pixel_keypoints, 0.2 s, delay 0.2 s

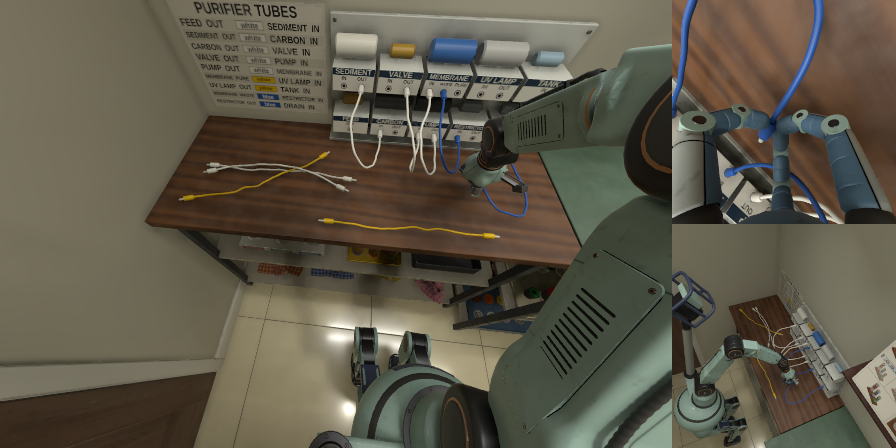R 401 -118 670, 28 21 94, -93 30 21, 8, tips 0 -26 131, 4 -3 133, -5 -1 133. Base. Head 6 60. Camera 565, 0 -50 -87

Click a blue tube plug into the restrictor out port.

R659373556641407555627408549t500512494i476491475m524490476 B500500500 E500500
